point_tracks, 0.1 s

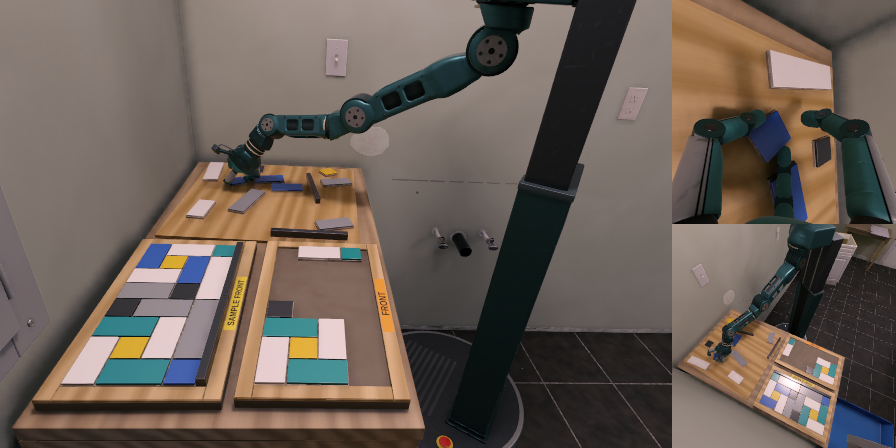R -326 -160 1334, -48 31 82, 49 -69 54, 51, tips 0 -34 153, 28 16 152, -31 18 153. Base. Camera 565, 6 -87 -49
0: (245.4, 157.3, 1.236)
1: (227.3, 180.4, 1.315)
2: (240.9, 166.8, 1.353)
3: (0.000, -0.034, 0.153)
4: (0.028, 0.016, 0.152)
5: (-0.031, 0.018, 0.153)
base: (0.000, 0.000, 0.000)

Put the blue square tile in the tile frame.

0: (245.6, 157.7, 1.235)
1: (229.0, 179.2, 1.319)
2: (239.6, 168.5, 1.349)
3: (0.000, -0.031, 0.151)
4: (0.026, 0.015, 0.150)
5: (-0.024, 0.014, 0.150)
